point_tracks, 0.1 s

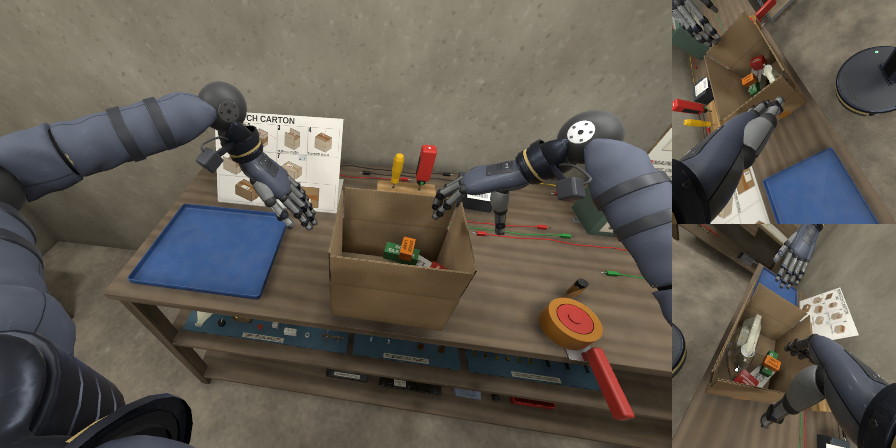R 257 -6 580, 0 70 71, -92 -29 28, 96, tips 15 -12 123, 21 106 124, 4 106 125, -13 107 122, -27 101 104. L -152 -17 611, -36 63 69, -93 -31 -21, 30, tips 55 -104 74, 27 -144 97, 4 -153 102, -18 -145 98, -40 -123 85. Base. Head 23 46. Camera 693, 0 -70 -71
0: (489.3, 168.9, 0.494)
1: (498.5, 228.7, 0.563)
2: (436.5, 211.9, 0.596)
3: (0.015, -0.012, 0.123)
4: (0.021, 0.106, 0.124)
5: (0.004, 0.106, 0.125)
6: (-0.013, 0.107, 0.122)
7: (-0.027, 0.101, 0.104)
10: (273.8, 170.6, 0.528)
11: (249.1, 210.7, 0.606)
12: (272.8, 218.3, 0.616)
13: (0.055, -0.104, 0.074)
14: (0.027, -0.144, 0.097)
15: (0.004, -0.153, 0.102)
16: (-0.018, -0.145, 0.098)
17: (-0.040, -0.123, 0.085)
base: (0.000, 0.000, 0.000)
head: (0.409, 0.795)

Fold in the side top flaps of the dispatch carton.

0: (488.4, 168.5, 0.496)
1: (497.6, 228.2, 0.565)
2: (435.9, 211.4, 0.598)
3: (0.015, -0.013, 0.123)
7: (-0.028, 0.104, 0.102)
10: (273.4, 170.7, 0.530)
11: (248.8, 210.8, 0.607)
12: (272.5, 218.3, 0.617)
13: (0.056, -0.104, 0.074)
15: (0.005, -0.153, 0.102)
16: (-0.018, -0.145, 0.097)
